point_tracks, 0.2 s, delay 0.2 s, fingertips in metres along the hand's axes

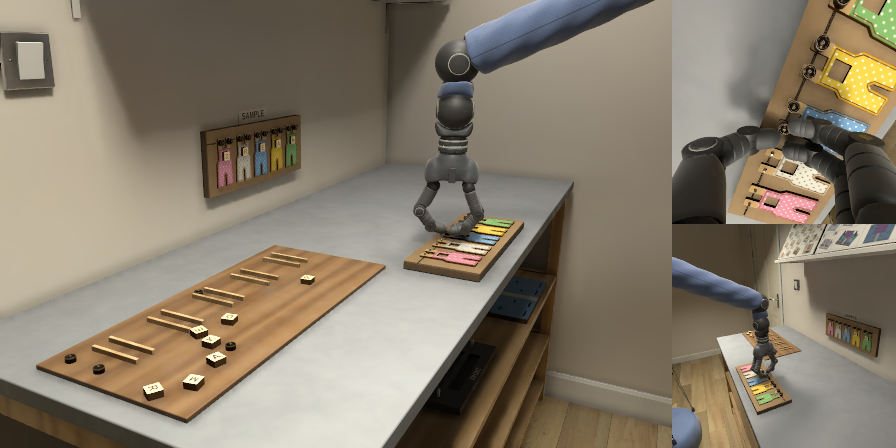R 243 20 1317, 0 96 28, 99 4 -15, 4, tips 0 -15 159, 15 14 161, -15 9 159. Base. Camera 418, 1 -96 -28
0: (450.2, 178.0, 1.283)
1: (441.6, 232.0, 1.319)
2: (452.8, 232.5, 1.315)
3 thumb: (0.000, -0.015, 0.159)
4 index: (0.015, 0.014, 0.161)
5 middle: (-0.015, 0.009, 0.159)
base: (0.000, 0.000, 0.000)

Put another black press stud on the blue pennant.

0: (450.0, 178.0, 1.283)
1: (440.5, 232.0, 1.319)
2: (453.6, 232.6, 1.315)
3 thumb: (0.000, -0.018, 0.159)
4 index: (0.015, 0.016, 0.161)
5 middle: (-0.015, 0.011, 0.159)
